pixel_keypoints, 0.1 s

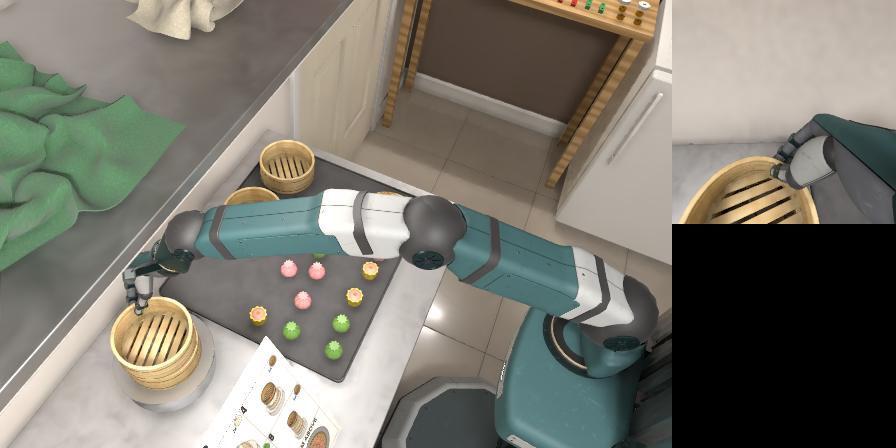R -357 147 930, -27 88 40, -61 -47 63, 0, tips 15 39 124, 21 53 125, 4 55 124. Base. Camera 1016, 7 -58 -81

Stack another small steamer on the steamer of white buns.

R310534499303624501300616497t505514495i499491497m500497499 B500500500
